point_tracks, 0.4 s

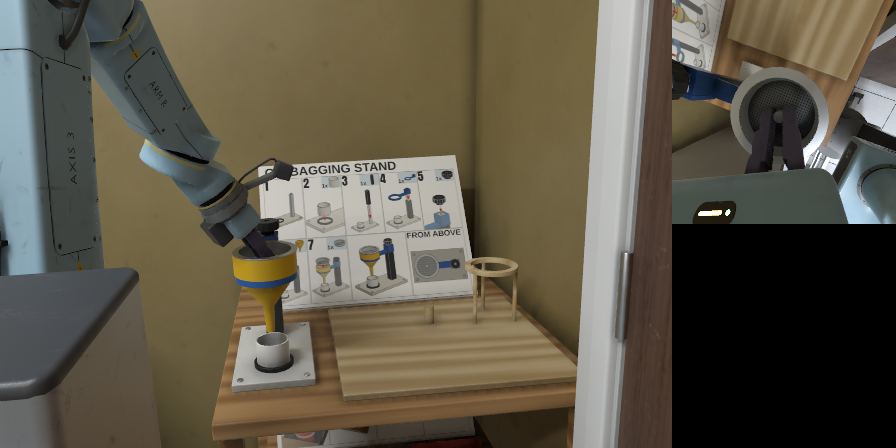R -102 43 795, 48 72 50, 58 16 -80, 10. Base. Camera 1258, -5 -97 -23
0: (214.2, 190.5, 0.735)
1: (258.9, 250.8, 0.807)
2: (268.9, 255.2, 0.783)
base: (0.000, 0.000, 0.000)

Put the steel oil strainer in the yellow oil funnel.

0: (214.6, 190.5, 0.734)
1: (257.6, 250.2, 0.810)
2: (271.3, 256.1, 0.777)
